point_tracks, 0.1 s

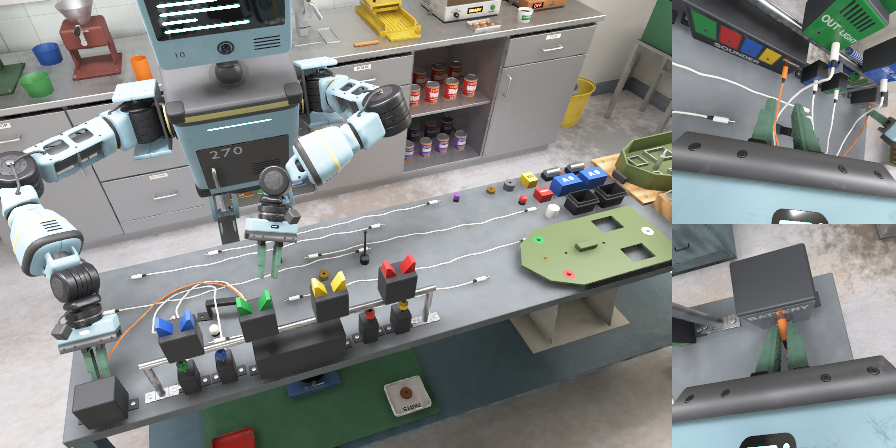R -498 323 980, 19 97 13, -96 21 -20, 9. L -155 111 1053, -9 100 1, -90 -7 -43, 21. Base. Camera 952, -3 -72 -69
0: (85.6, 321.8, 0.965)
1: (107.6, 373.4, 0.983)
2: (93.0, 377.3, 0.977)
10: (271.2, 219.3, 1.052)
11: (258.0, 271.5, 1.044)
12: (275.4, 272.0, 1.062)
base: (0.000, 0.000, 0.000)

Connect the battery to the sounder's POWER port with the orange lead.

0: (85.3, 325.1, 0.959)
1: (104.8, 377.9, 0.975)
2: (94.8, 380.6, 0.971)
10: (271.4, 219.9, 1.051)
11: (258.1, 272.1, 1.043)
12: (275.6, 272.6, 1.061)
